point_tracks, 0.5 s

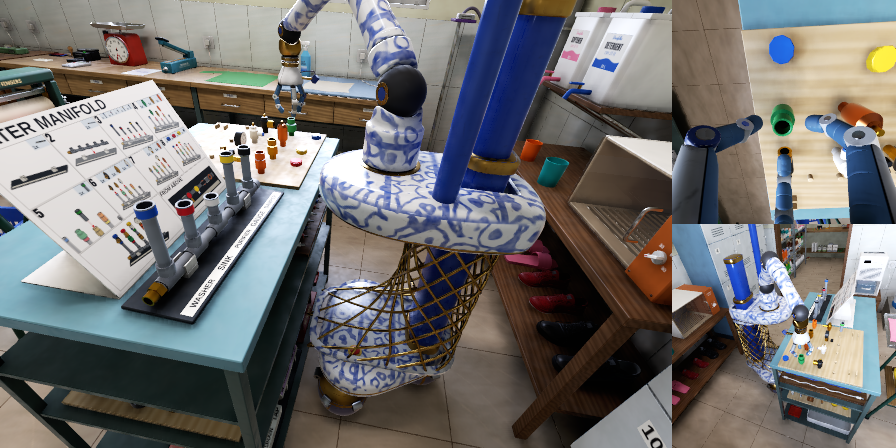R -166 -423 1144, -6 82 57, -66 40 -64, 56, tips 0 -36 146, 31 18 147, -31 18 146. Base. Camera 1235, 6 -81 -58
0: (289.6, 74.0, 1.076)
1: (297.9, 107.7, 1.168)
2: (282.6, 111.0, 1.120)
3: (0.000, -0.036, 0.146)
4: (0.031, 0.018, 0.147)
5: (-0.031, 0.018, 0.146)
base: (0.000, 0.000, 0.000)

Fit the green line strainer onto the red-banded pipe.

0: (289.1, 80.1, 1.088)
1: (296.5, 113.2, 1.178)
2: (283.2, 116.2, 1.136)
3: (0.000, -0.032, 0.146)
4: (0.027, 0.016, 0.147)
5: (-0.027, 0.015, 0.146)
